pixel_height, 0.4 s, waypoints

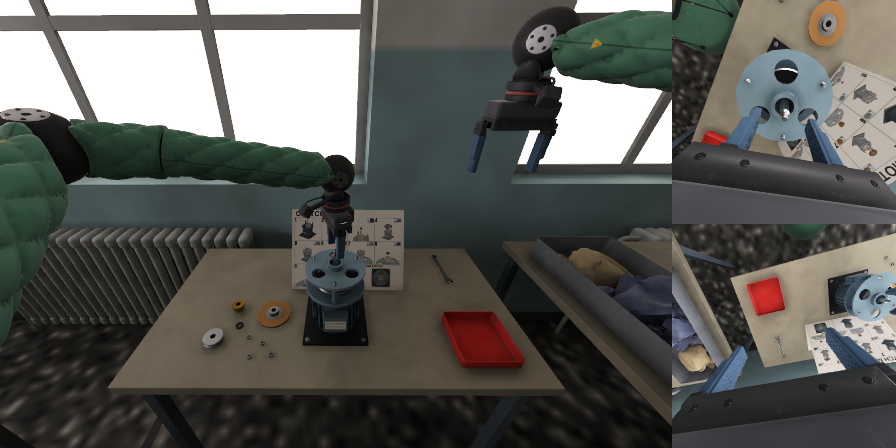R 341 164 509, 0 100 0, -100 0 0, 110. L -2 409 568, -1 100 0, -33 0 94, 62. Base. Head 0 30. Camera 705, 0 51 86, 100 0 0

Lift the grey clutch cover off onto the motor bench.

R501165541 L334262239500500500500 B500500500 E499500
